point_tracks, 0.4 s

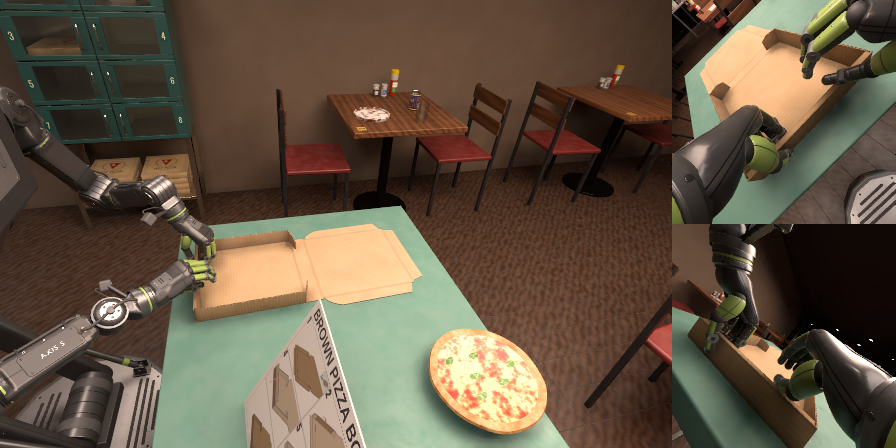R -335 140 945, 46 25 85, 48 -87 0, 16, tips 15 34 123, 21 66 125, 4 66 125, -12 66 122, -28 68 109. L -388 109 1055, -17 87 46, -99 -16 -6, 5, tips 16 -39 123, 20 -60 125, 4 -56 123, -12 -53 121, -28 -58 109. Base. Camera 742, 4 -81 -58
0: (160.5, 272.2, 0.842)
1: (197.8, 285.2, 0.945)
2: (204.8, 272.5, 0.945)
3: (0.015, 0.034, 0.123)
4: (0.021, 0.066, 0.125)
5: (0.004, 0.066, 0.125)
6: (-0.012, 0.066, 0.122)
7: (-0.028, 0.068, 0.109)
10: (196.3, 224.8, 0.999)
11: (192.0, 261.4, 1.054)
12: (200.8, 262.8, 1.055)
13: (0.016, -0.039, 0.123)
14: (0.020, -0.060, 0.125)
15: (0.004, -0.056, 0.123)
16: (-0.012, -0.053, 0.121)
17: (-0.028, -0.058, 0.109)
base: (0.000, 0.000, 0.000)

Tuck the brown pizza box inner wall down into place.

0: (162.5, 280.1, 0.855)
1: (197.6, 294.2, 0.958)
2: (206.9, 277.8, 0.958)
3: (0.015, 0.022, 0.125)
7: (-0.028, 0.069, 0.109)
10: (195.7, 226.3, 1.001)
11: (191.8, 262.8, 1.055)
12: (199.0, 263.9, 1.057)
13: (0.016, -0.054, 0.118)
14: (0.020, -0.045, 0.119)
15: (0.004, -0.055, 0.122)
16: (-0.012, -0.054, 0.121)
